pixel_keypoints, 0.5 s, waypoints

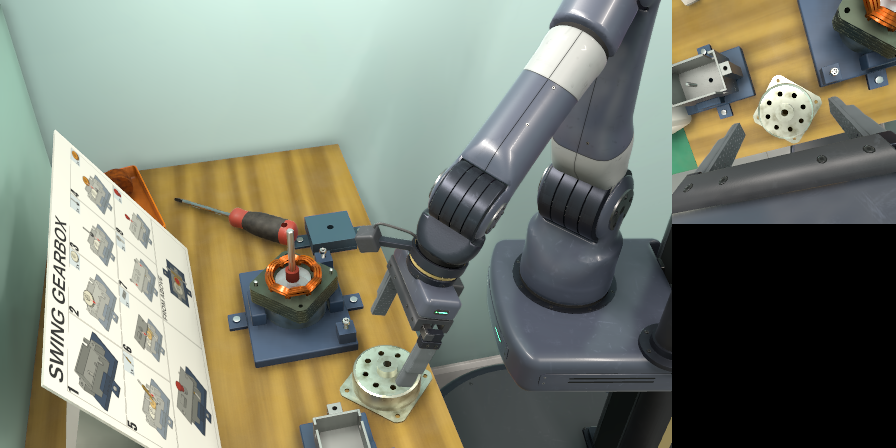R 72 146 936, -32 77 55, -21 -62 75, 110. Base. Camera 791, -1 -77 -63

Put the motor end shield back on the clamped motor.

R584624541562782541537667537 B500500500
